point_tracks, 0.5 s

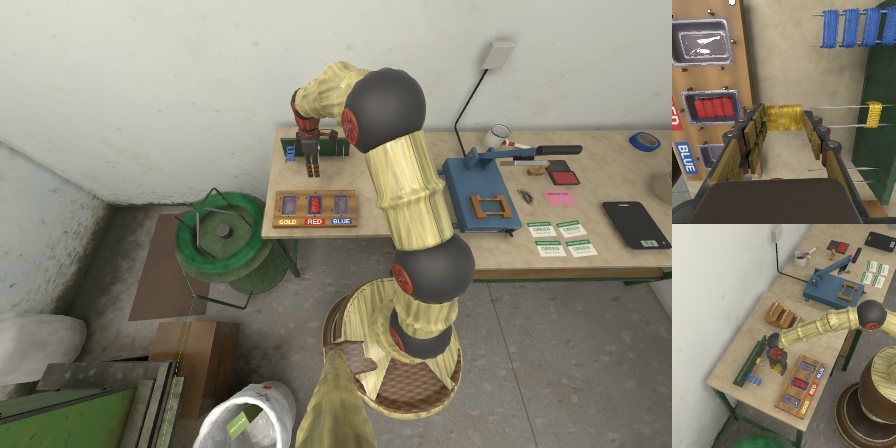R -88 -226 892, 0 43 90, -2 -90 43, 49. Base. Camera 1608, 0 -44 -90
0: (310.0, 143.6, 0.783)
1: (312.7, 173.2, 0.877)
2: (313.1, 159.5, 0.906)
base: (0.000, 0.000, 0.000)

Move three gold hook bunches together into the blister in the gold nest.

0: (292.0, 164.9, 0.761)
1: (296.7, 192.7, 0.855)
2: (297.7, 178.5, 0.883)
